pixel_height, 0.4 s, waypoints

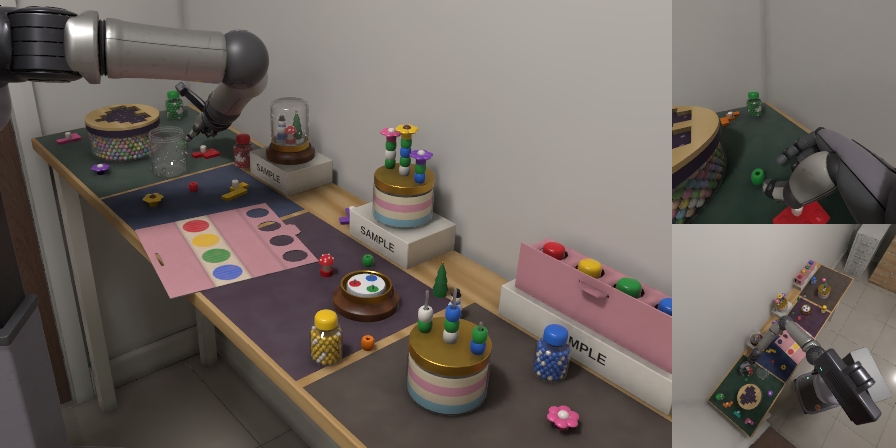R -312 571 1493, -68 70 24, 34 0 94, 14, tips 12 21 104, 13 57 105, 5 37 62, -8 34 55. Base. Camera 609, 0 47 88, 100 -1 0

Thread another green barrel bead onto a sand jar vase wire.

R183141016500501500500t500501500i500500500m500500500r500500500 B500500500
